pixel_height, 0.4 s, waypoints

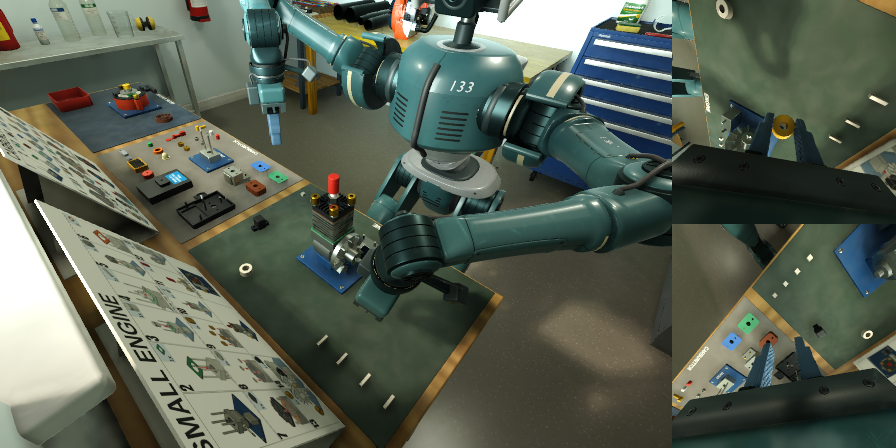R -129 342 680, 0 100 0, 26 0 -97, 30. L 80 453 331, -4 93 37, -57 28 -77, 29. Base. Camera 528, 1 67 75, 100 -2 0

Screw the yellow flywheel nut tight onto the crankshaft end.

R274134186500500500500 L376273067540495532490 B500500500
